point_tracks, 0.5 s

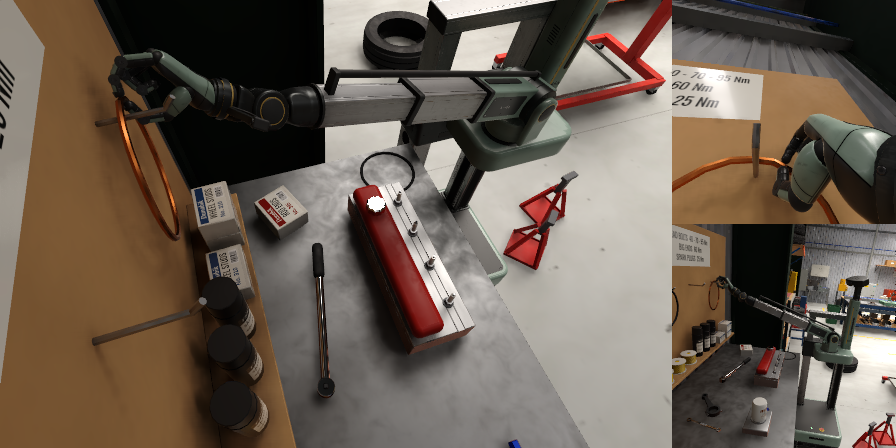R -305 -171 530, -77 54 -34, -27 -76 -59, 2, tips 18 34 107, 19 55 109, 6 45 63, -10 44 56. Camera 1011, 2 -54 -84
0: (192.0, 64.8, 0.571)
1: (119.0, 107.0, 0.537)
2: (109.5, 92.3, 0.524)
3: (0.018, 0.034, 0.107)
4: (0.019, 0.055, 0.109)
5: (0.006, 0.045, 0.063)
6: (-0.010, 0.044, 0.056)

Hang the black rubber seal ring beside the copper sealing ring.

0: (192.0, 64.9, 0.571)
1: (122.2, 112.0, 0.541)
2: (106.0, 87.0, 0.520)
3: (0.017, 0.025, 0.107)
4: (0.017, 0.069, 0.108)
5: (0.007, 0.043, 0.073)
6: (-0.010, 0.040, 0.065)
